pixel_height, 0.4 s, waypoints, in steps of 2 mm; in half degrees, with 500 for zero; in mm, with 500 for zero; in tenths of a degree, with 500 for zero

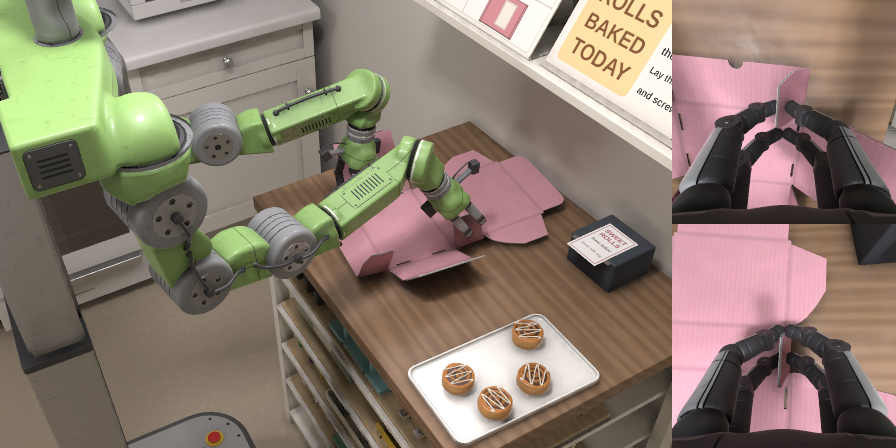R 244 1055 1238, 51 82 25, 44 0 -90, 0, tips 18 -6 146, 18 8 147, -18 9 146, -18 -5 146. L 1 1045 1323, -13 99 -6, -44 -1 90, 3, tips 18 8 148, 18 -11 147, -18 -8 147, -18 6 147. Base. Camera 1973, -2 65 76, 100 3 0

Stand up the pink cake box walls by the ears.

R460222458515500468500t500529480i500462472m500461471r500536473 L358195463490500520497t500467478i500543468m500540469r500460468 B500500500
